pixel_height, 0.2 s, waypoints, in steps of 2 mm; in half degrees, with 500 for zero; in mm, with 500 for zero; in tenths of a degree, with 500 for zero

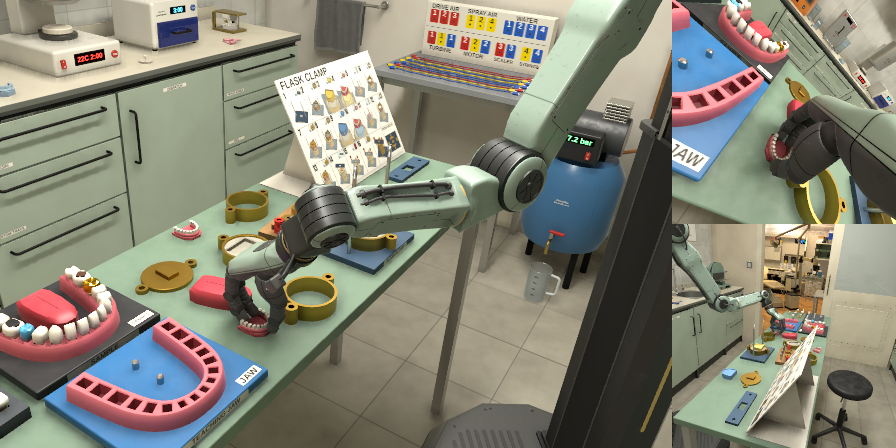R -87 613 796, 7 99 8, -82 1 58, 33, tips 19 30 149, 31 83 150, 9 81 150, -13 49 72. Base. Camera 1489, 3 48 88, 100 -6 0

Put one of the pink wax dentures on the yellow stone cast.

R259308446500500500485t500507499i500497499m500496499r500501497 B500500500
